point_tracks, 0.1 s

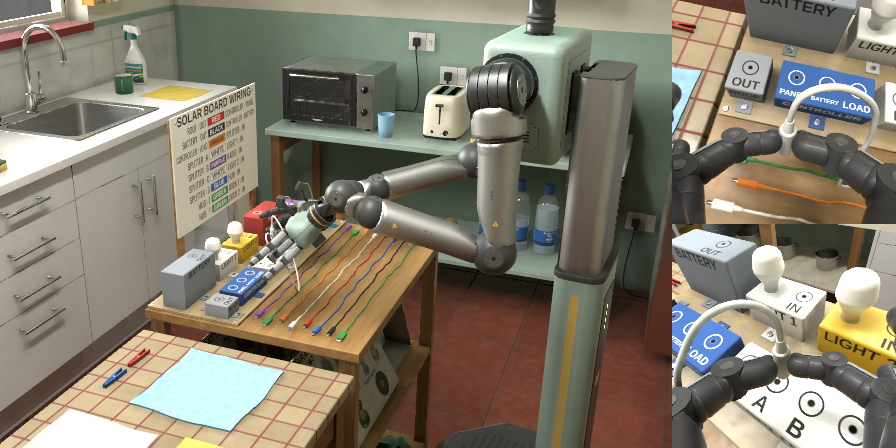R -168 22 2174, -90 43 -9, -26 -35 90, 5, tips 0 -13 129, 23 77 145, 0 10 132, -23 77 145. L -152 73 1939, -71 57 41, 23 -36 90, 5, tips 0 14 129, 23 -77 145, 0 -9 131, -23 -79 145. Base. Camera 947, 1 -93 -37
0: (312.6, 211.7, 2.185)
1: (272.9, 232.9, 2.163)
2: (271.0, 229.5, 2.186)
3: (0.000, -0.013, 0.129)
4: (0.023, 0.077, 0.145)
5: (0.000, 0.010, 0.132)
6: (-0.023, 0.077, 0.145)
10: (305.9, 224.7, 1.890)
11: (272.3, 251.6, 1.950)
12: (269.1, 255.9, 1.927)
13: (0.000, 0.014, 0.129)
14: (0.023, -0.077, 0.145)
15: (0.000, -0.009, 0.131)
16: (-0.023, -0.079, 0.145)
base: (0.000, 0.000, 0.000)

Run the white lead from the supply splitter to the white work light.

0: (311.2, 213.5, 2.189)
1: (272.0, 235.0, 2.165)
2: (270.2, 232.3, 2.183)
3: (0.000, -0.006, 0.125)
4: (0.023, 0.078, 0.145)
5: (0.000, -0.002, 0.125)
6: (-0.023, 0.078, 0.145)
10: (306.0, 224.6, 1.890)
11: (272.1, 252.0, 1.948)
12: (269.6, 255.3, 1.930)
13: (0.000, 0.007, 0.125)
14: (0.023, -0.077, 0.146)
15: (0.000, 0.001, 0.125)
